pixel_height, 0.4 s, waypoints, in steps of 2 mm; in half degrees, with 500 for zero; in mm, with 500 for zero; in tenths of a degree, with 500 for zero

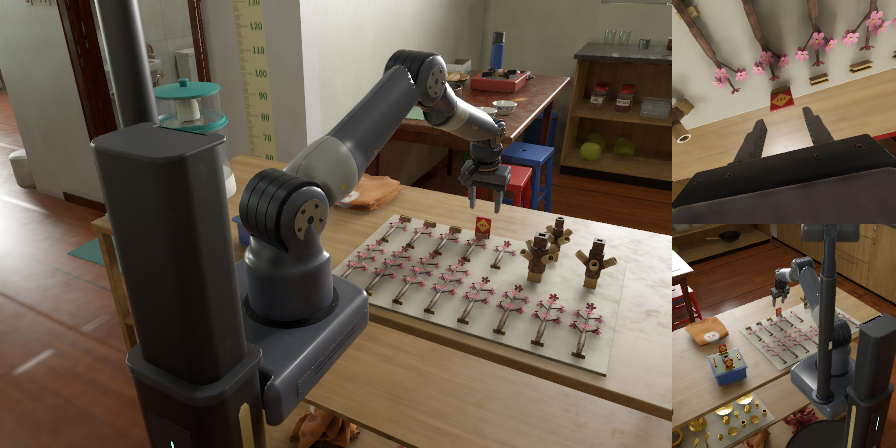R 373 585 1264, 13 96 23, -86 0 51, 54. Base. Camera 1449, -1 44 90, 100 3 0

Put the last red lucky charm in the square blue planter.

R485205432500500500500 B500500500
